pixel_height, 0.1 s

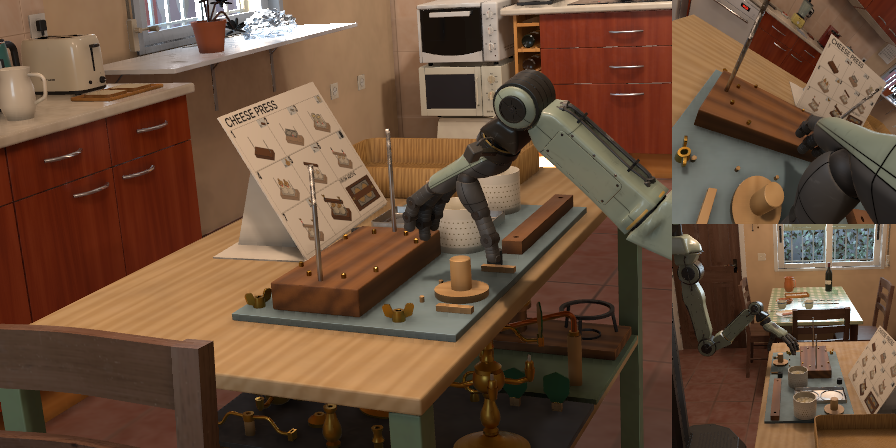R 151 480 1644, 0 100 2, -65 -1 76, 115, tips 17 -9 148, 28 156 126, 5 145 145, -19 150 135. Base. Camera 574, -2 25 97, 100 8 0

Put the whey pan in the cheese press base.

R458243094500501500500t500499500i500499500m500505499r500503498 B500500500
